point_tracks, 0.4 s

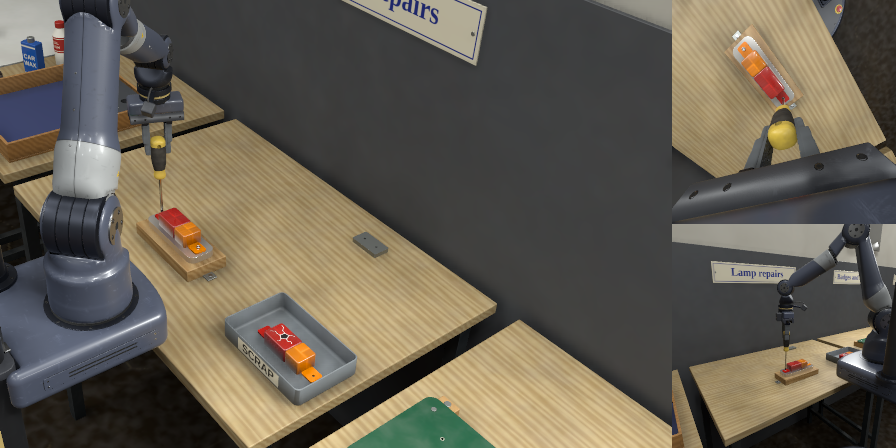R -384 -165 1766, -8 81 58, -94 13 -31, 31. Base. Camera 1136, 8 -82 -57
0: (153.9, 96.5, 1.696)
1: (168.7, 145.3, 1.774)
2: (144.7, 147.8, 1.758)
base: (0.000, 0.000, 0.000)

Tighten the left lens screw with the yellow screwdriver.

0: (154.9, 97.5, 1.698)
1: (164.7, 150.9, 1.759)
2: (150.8, 144.2, 1.777)
